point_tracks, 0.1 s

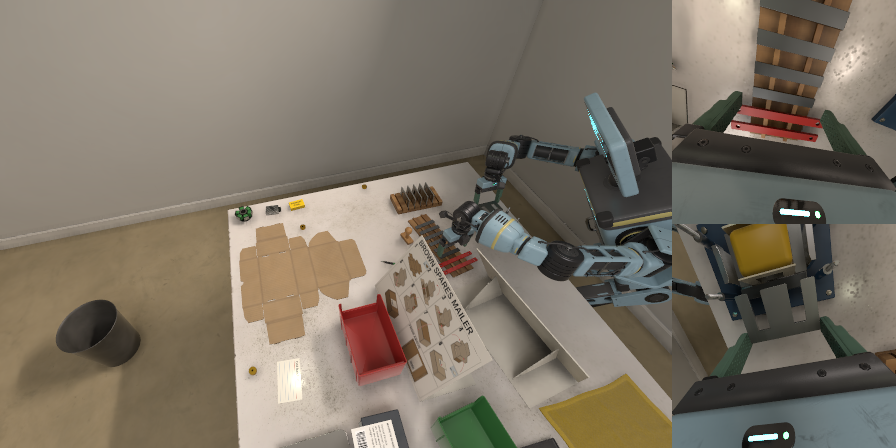R 676 -98 1434, 8 80 60, -97 21 -14, 96. L 469 98 1289, 3 65 76, 92 -32 24, 110. Base. Camera 1107, -3 -66 -75
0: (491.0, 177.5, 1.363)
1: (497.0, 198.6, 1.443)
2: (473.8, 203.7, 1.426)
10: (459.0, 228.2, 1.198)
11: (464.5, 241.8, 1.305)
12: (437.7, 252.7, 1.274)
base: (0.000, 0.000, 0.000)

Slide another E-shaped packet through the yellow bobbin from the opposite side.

0: (490.8, 178.2, 1.364)
1: (495.4, 199.5, 1.443)
2: (475.1, 204.0, 1.429)
10: (459.0, 228.2, 1.198)
11: (464.5, 241.8, 1.304)
12: (437.7, 252.7, 1.274)
